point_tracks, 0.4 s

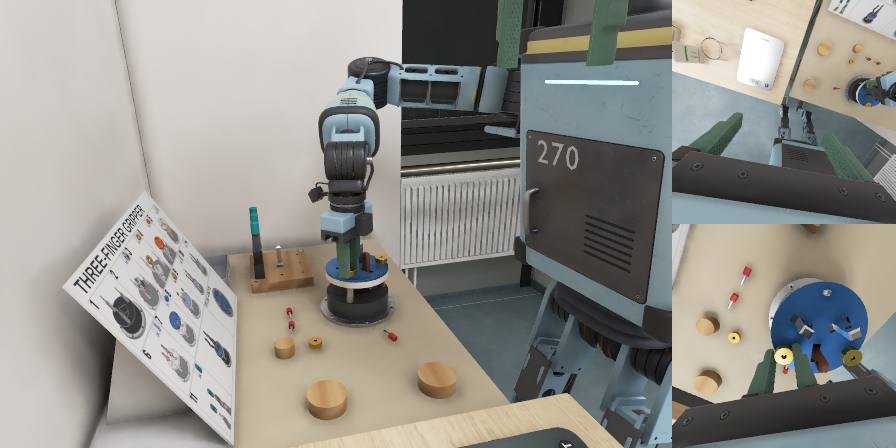R 25 85 838, 4 94 33, 54 -30 79, 24. L 204 -163 419, 4 94 33, -29 -31 91, 110. Base. Camera 473, -4 -94 -33
0: (346.4, 207.5, 0.798)
1: (342.2, 271.6, 0.821)
2: (353.8, 263.0, 0.855)
10: (564.3, -95.0, 0.379)
11: (504.2, 55.8, 0.478)
12: (605.6, 49.4, 0.360)
base: (0.000, 0.000, 0.000)

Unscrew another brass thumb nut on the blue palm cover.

0: (346.4, 207.0, 0.798)
1: (352.0, 270.6, 0.821)
2: (344.5, 263.0, 0.855)
10: (564.4, -94.8, 0.379)
11: (504.2, 56.0, 0.478)
12: (605.6, 49.5, 0.360)
